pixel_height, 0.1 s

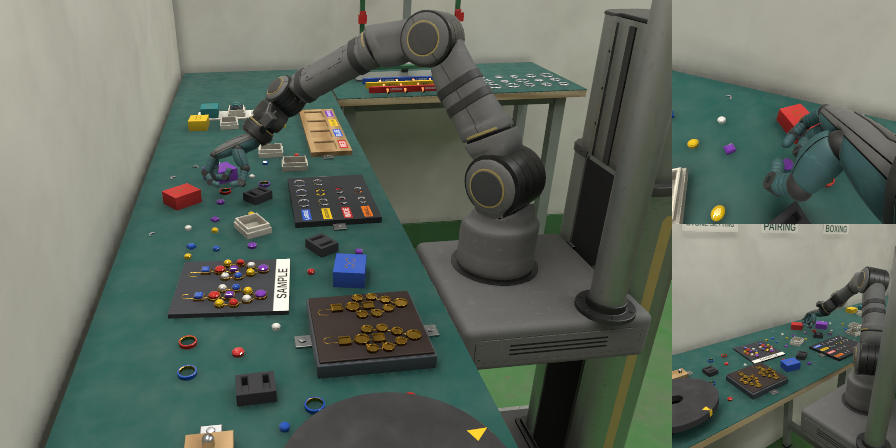R -216 467 1089, -7 87 -49, -98 2 18, 9, tips 14 24 90, 15 54 92, 5 37 62. Base. Camera 504, 0 45 90, 100 0 0

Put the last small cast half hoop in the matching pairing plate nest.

R177190037500545501501t500500500i499500500m499500500 B500500500
